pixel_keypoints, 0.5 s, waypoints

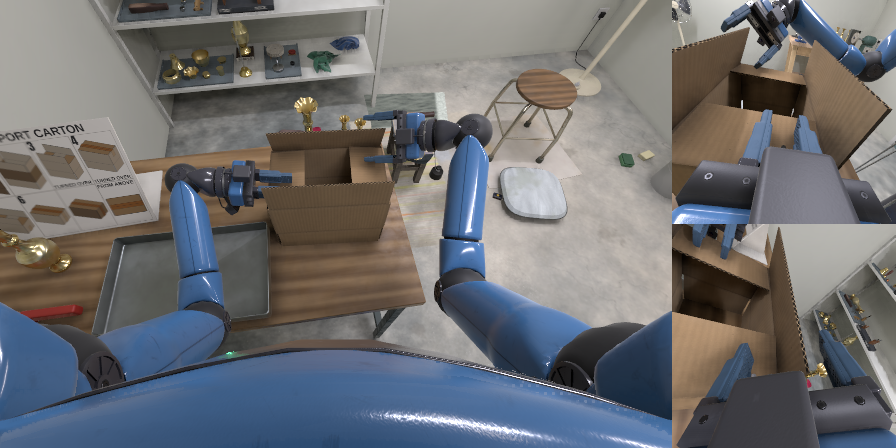R 82 -203 728, -86 -9 50, -4 -97 -25, 84. L -114 -90 707, 99 2 16, 5 88 -47, 30. Base. Head 0 62. Camera 806, 0 -47 -88

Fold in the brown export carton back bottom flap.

R580386514531408509531362511 L399444521451460521451435520 B500500500
